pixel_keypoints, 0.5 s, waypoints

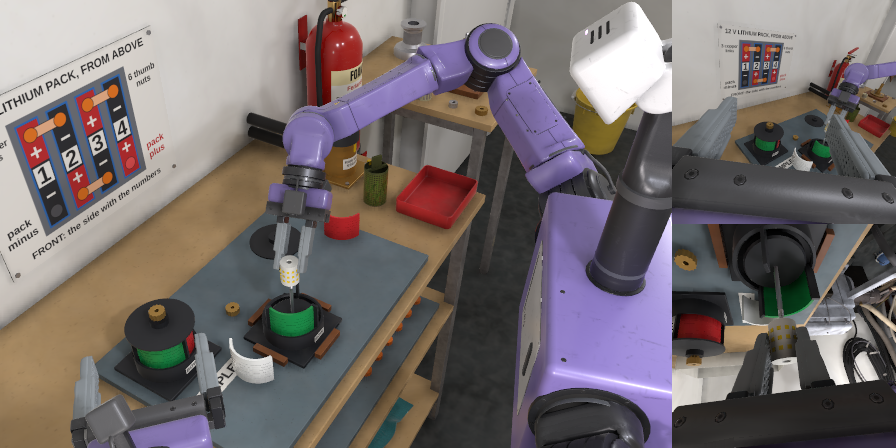R -72 63 1010, -14 99 -1, 98 14 -16, 27. L -180 133 605, -28 -55 79, 96 -17 22, 94. Base. Camera 849, 0 -78 -63

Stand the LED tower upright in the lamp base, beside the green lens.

R467472521445577521466583522 L319861500 B500500500
